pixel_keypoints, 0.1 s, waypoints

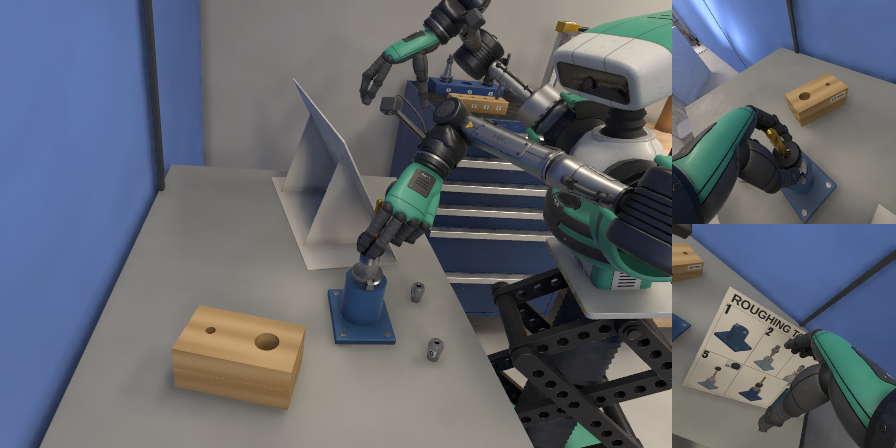R 118 -242 934, -12 86 50, -99 -4 -16, 96, tips 15 -12 123, 21 106 124, 4 106 125, -13 107 122, -28 104 102. L 55 25 738, -46 72 52, 27 -45 85, 37, tips 14 -18 124, 23 -69 126, 6 -70 125, -10 -43 56, -22 -42 51. Base. Camera 1392, 11 -86 -50

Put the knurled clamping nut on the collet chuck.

R570219500587319499530311501 L576439503537516495531536512t502478495i499511497m500512496r501501500l500500500 B500500500
